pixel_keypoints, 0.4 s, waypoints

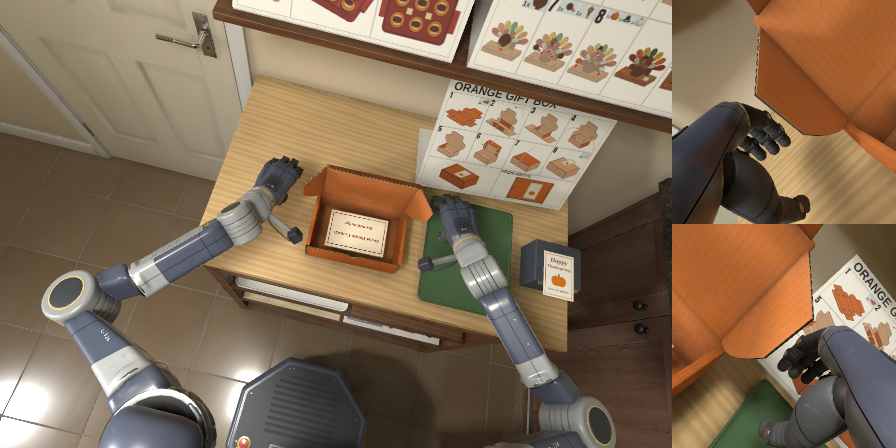R 254 -7 950, -2 2 100, -7 -100 2, 53, tips 15 13 124, 21 81 126, 4 81 126, -12 82 122, -27 83 109. L -116 -91 944, -1 1 100, -49 87 -2, 53, tips 15 -13 125, 21 -81 125, 4 -81 125, -13 -81 122, -28 -84 109. Base. Camera 1876, 9 -35 -93

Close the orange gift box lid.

R633454441605486444599444443t500500500i500500500r500500500 L448390441453438444474396445t500499500i500500500m500501499r500500500l500501500 B500500500
